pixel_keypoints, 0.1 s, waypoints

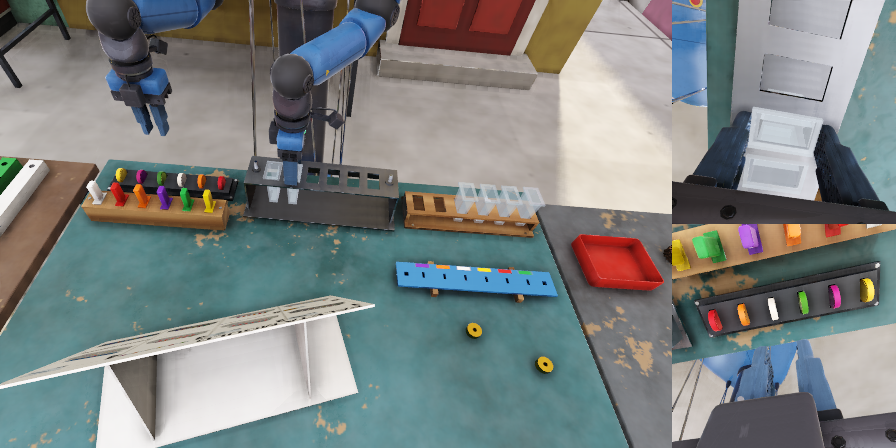R -380 -204 776, -8 62 78, -100 -9 -3, 24. L -97 -123 828, -8 62 78, -6 78 -62, 56. Base. Camera 692, 8 -62 -78

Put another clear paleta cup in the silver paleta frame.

R300274500 L457351500454438495459397505 B499500500
